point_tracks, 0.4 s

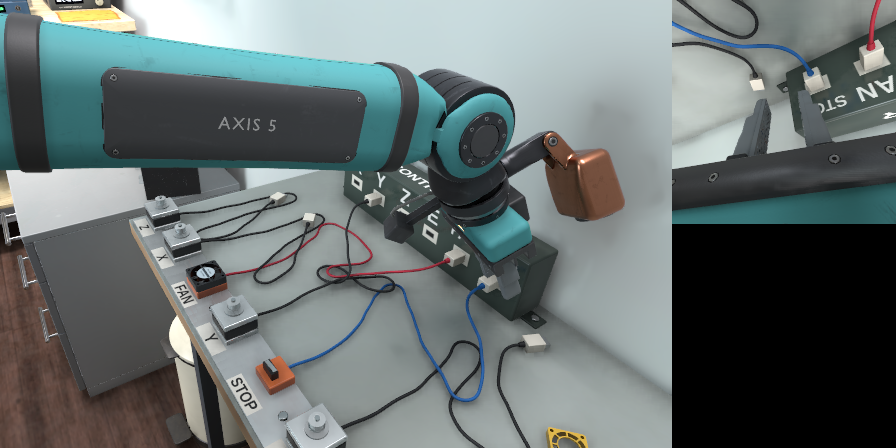R 194 62 563, 40 68 62, -30 -54 79, 30. Camera 439, 5 -84 -55
0: (476.3, 204.5, 0.489)
1: (511.3, 289.3, 0.543)
2: (487.2, 262.9, 0.583)

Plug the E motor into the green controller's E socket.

0: (510.4, 226.2, 0.479)
1: (544.9, 315.9, 0.525)
2: (522.6, 286.4, 0.567)
